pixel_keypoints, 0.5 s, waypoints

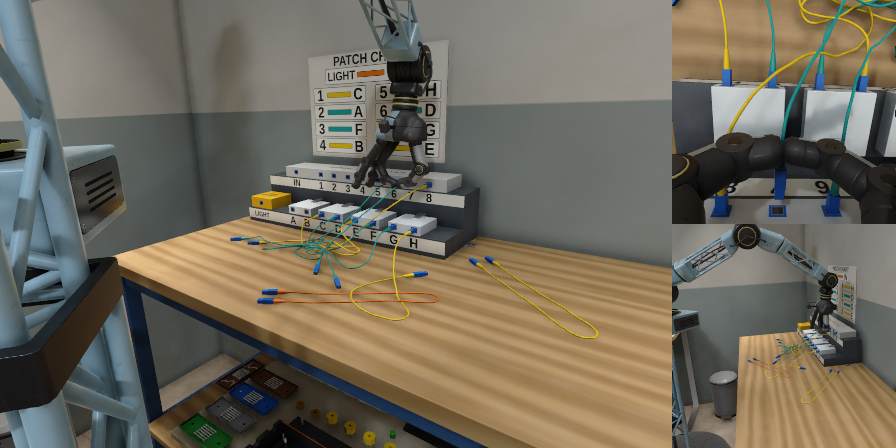R 147 -91 1003, -7 97 22, -78 -19 59, 0, tips 0 -12 158, 30 98 175, 0 8 161, -30 98 176. Base. Camera 347, -4 -96 -28

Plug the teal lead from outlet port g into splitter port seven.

R569367512567442512560441512t500517488i500501499m500472479r500500500 B500500500
